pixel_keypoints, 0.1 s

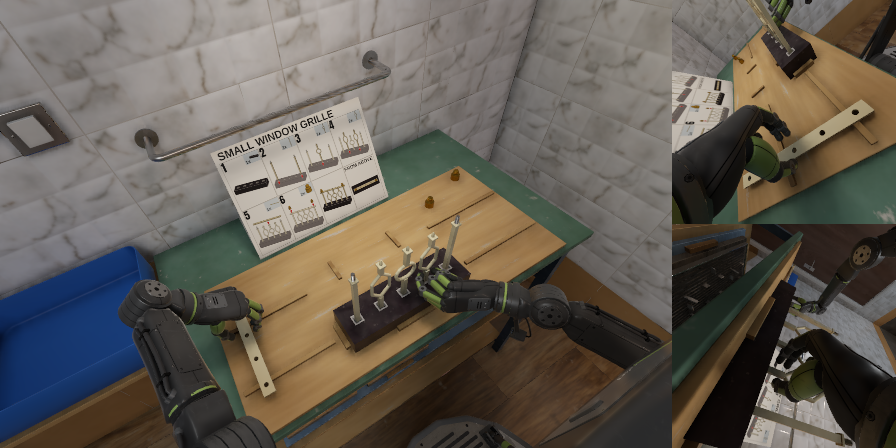R 204 114 740, -49 -46 74, -86 39 -33, 22, tips 15 28 125, 24 66 125, 6 65 125, -10 40 66, -21 39 59. L -201 228 730, 9 65 75, -87 41 -25, 37, tips 15 -21 124, 23 -73 126, 6 -73 125, -10 -40 66, -22 -39 60. Base. Camera 731, -10 -66 -74

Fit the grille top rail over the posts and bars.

R645636479608573485591588481t500494500i500506500m500506500r500500500l500500500 L390621516394672511422650515t500500500i500500500m500500500r500500500l501500499 B500500500
